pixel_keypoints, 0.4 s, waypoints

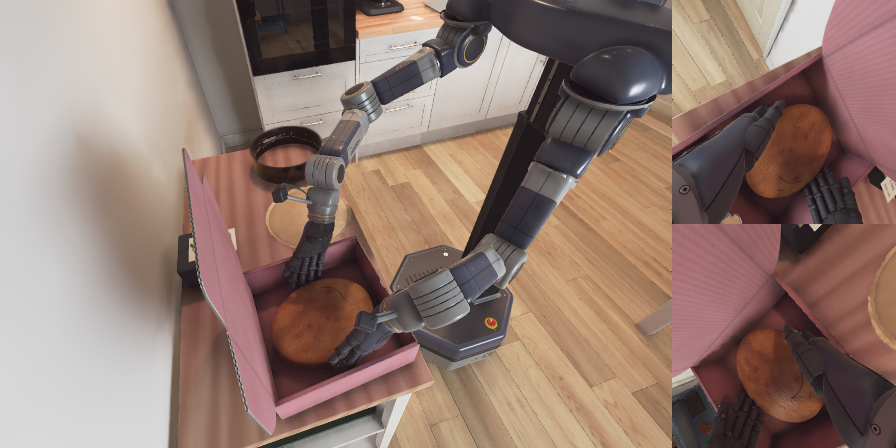R -37 127 691, 27 92 -27, -52 38 76, 24, tips 56 104 74, 28 141 99, 5 144 111, -18 139 104, -40 123 85. L 5 180 640, -59 -18 79, 6 -98 -19, 24, tips 56 -104 74, 27 -142 99, 6 -145 111, -17 -137 105, -40 -123 85. Base. Camera 694, -4 -67 -74

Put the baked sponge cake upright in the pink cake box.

R468510499488584495477592503i499501498m499504497r501506494l500499501 L544679499502617498501652500t500500500i500498499m498492492r500492492l500500500
